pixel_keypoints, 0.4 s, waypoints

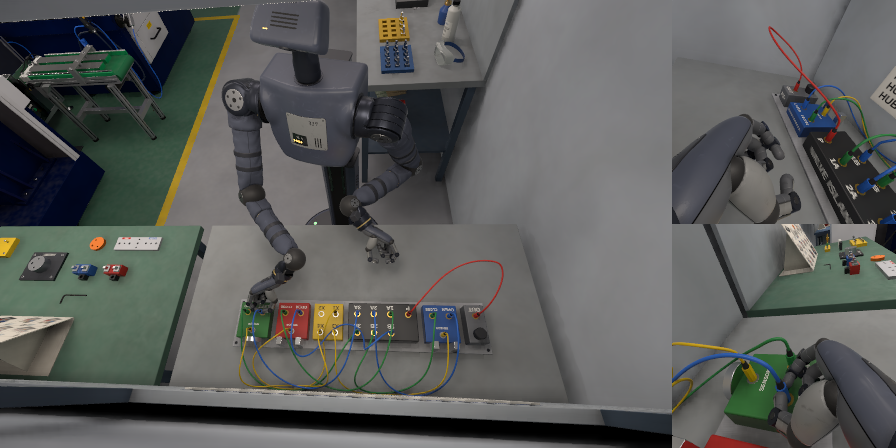R -249 298 1000, -6 97 22, -99 -8 10, 1, tips 21 35 107, 18 58 108, 6 45 62, -11 43 55, -22 42 50. L 154 135 998, 1 99 10, -100 0 9, 9, tips 18 -29 106, 17 -64 108, 6 -43 74, -10 -40 66, -22 -39 59. Base. Camera 1053, -8 -49 -87

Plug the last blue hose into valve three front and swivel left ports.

R425581502430632502421631503t500498500i501502500m500501499r500500500l501500500 L545506500539559501551559500t500500500i500500500m500500500r500500499l500500500
